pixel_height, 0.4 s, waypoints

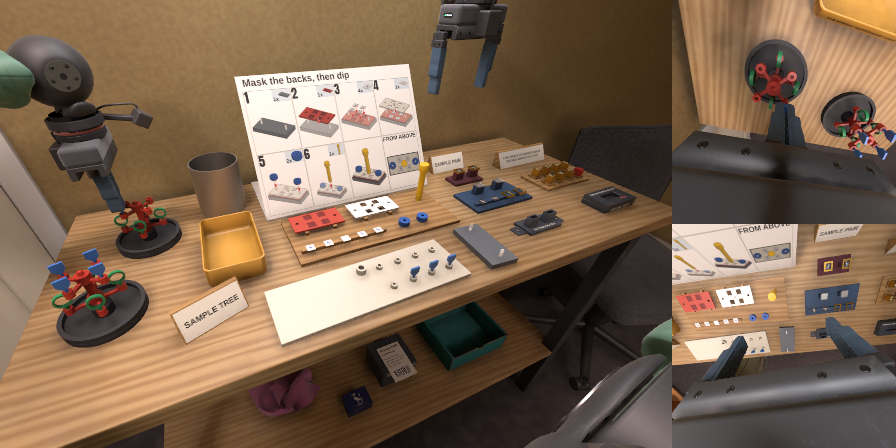R 229 124 624, 0 100 0, 88 0 48, 110. L -384 287 460, 0 100 0, 40 0 -92, 2. Camera 390, 0 58 81, 100 0 0

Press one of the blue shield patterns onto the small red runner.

R457082266500500500500 L116204100500500500498
